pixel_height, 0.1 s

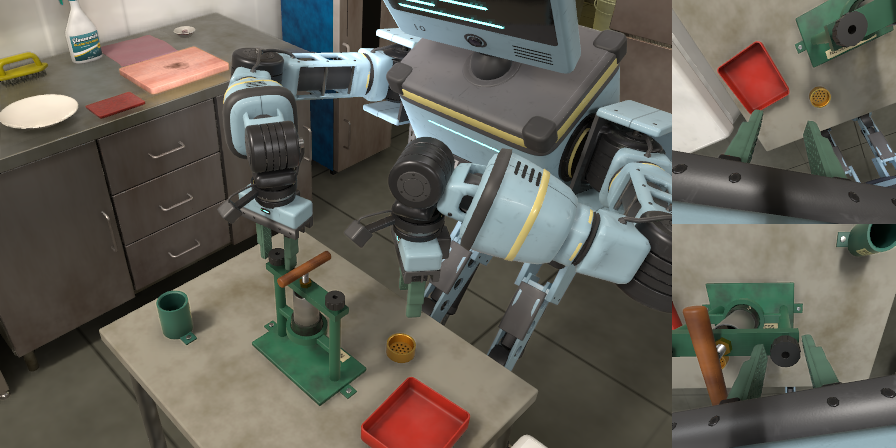R -93 664 798, -1 100 1, -83 -1 56, 40. L 109 623 662, 0 100 0, -9 0 100, 47. Base. Camera 857, 0 60 80, 100 0 0

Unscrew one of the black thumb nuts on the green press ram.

R277255194499556501500 L409294234 B500500500
